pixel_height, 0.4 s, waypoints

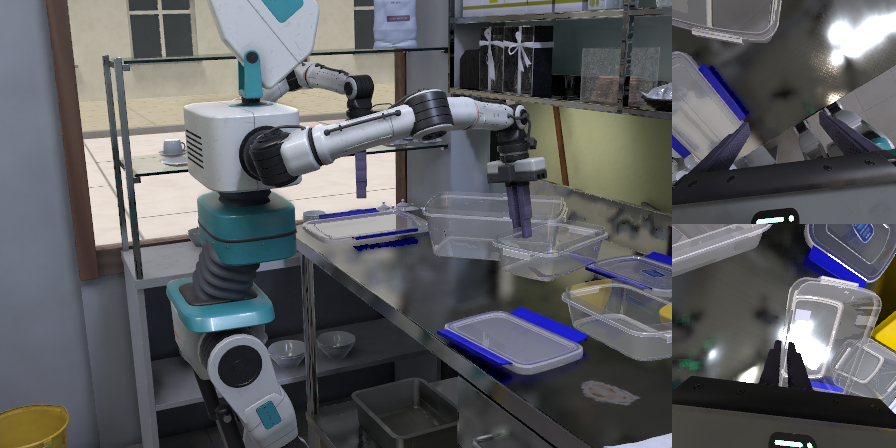R 410 457 1640, 11 99 -13, 65 -17 -74, 12. L 55 399 1913, 1 100 1, -5 1 -100, 128. Camera 592, -1 25 97, 100 3 0

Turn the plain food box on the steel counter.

R524260067500508500528 L361187193
